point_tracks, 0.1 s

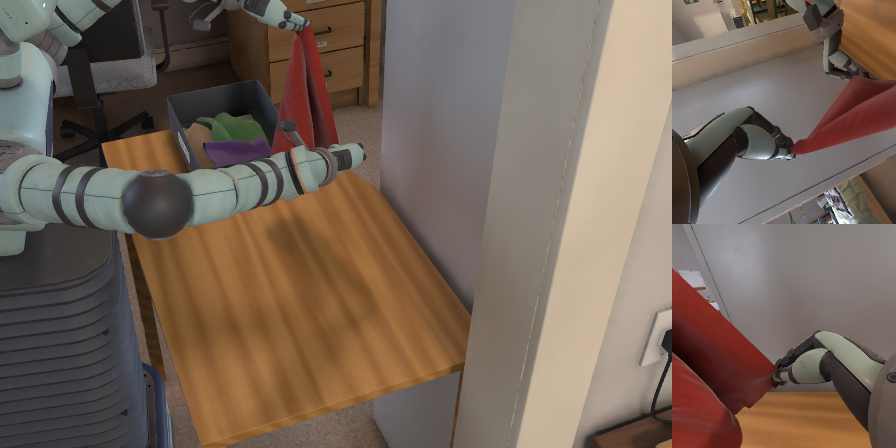R 12 -129 1531, -9 -12 99, 99 -15 7, 0, tips 13 37 105, 19 42 105, 2 38 105. L -61 -344 1453, 64 5 77, -68 -44 59, 0, tips 10 -37 105, 18 -38 104, 6 -43 107. Base. Camera 1877, 0 -78 -63
0: (348.8, 154.2, 1.412)
1: (336.4, 152.5, 1.530)
2: (347.3, 150.9, 1.531)
3: (0.013, 0.037, 0.105)
4: (0.019, 0.042, 0.105)
5: (0.002, 0.038, 0.105)
10: (249.9, 5.9, 1.360)
11: (296.0, 21.4, 1.458)
12: (303.6, 24.9, 1.447)
13: (0.010, -0.037, 0.105)
14: (0.018, -0.038, 0.104)
15: (0.006, -0.043, 0.107)
base: (0.000, 0.000, 0.000)

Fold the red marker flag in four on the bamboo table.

0: (349.4, 149.4, 1.391)
1: (336.1, 155.7, 1.510)
2: (347.0, 153.8, 1.512)
3: (0.015, 0.061, 0.095)
4: (0.015, 0.026, 0.098)
5: (0.004, 0.033, 0.101)
10: (244.5, 7.6, 1.372)
11: (292.9, 22.6, 1.467)
12: (300.1, 26.1, 1.455)
13: (0.015, -0.061, 0.094)
14: (0.015, -0.024, 0.097)
15: (0.004, -0.032, 0.101)
